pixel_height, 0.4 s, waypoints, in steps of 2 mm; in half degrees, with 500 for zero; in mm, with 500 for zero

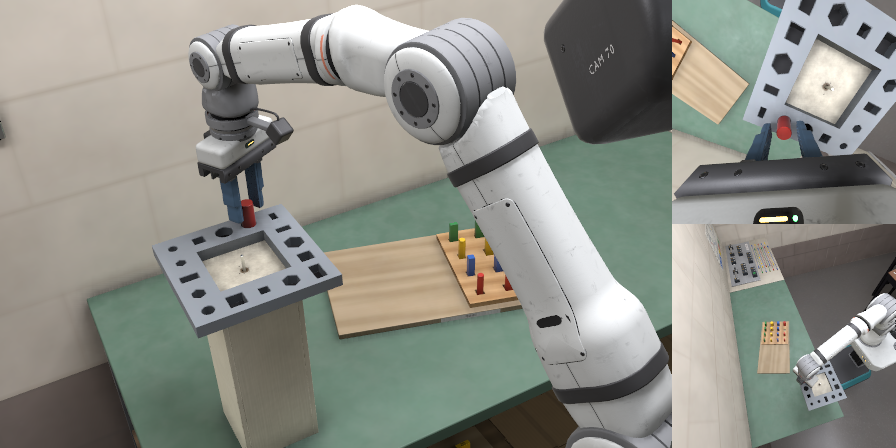R -171 604 944, -1 100 0, -56 0 -83, 35. Camera 1738, -4 56 83, 100 7 0

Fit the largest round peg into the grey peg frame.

R251180585500501500500
